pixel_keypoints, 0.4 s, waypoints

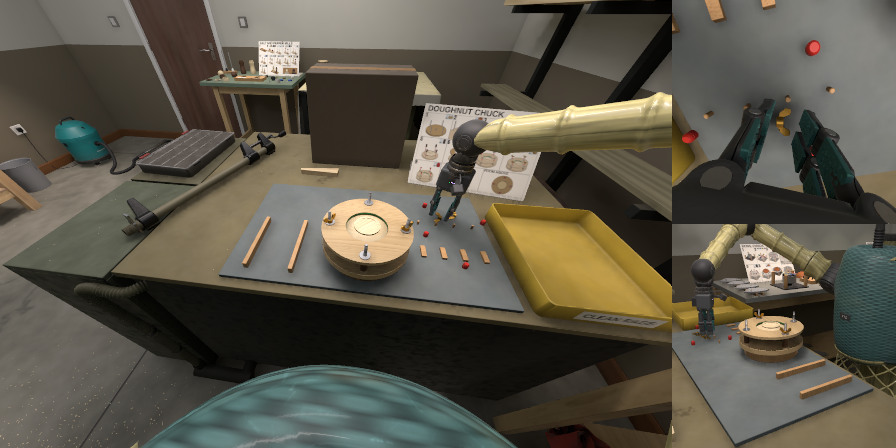R 337 -45 713, 0 72 69, -81 -41 43, 33. Camera 517, 0 -73 -69

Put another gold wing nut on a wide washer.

R615441528610491528594483521
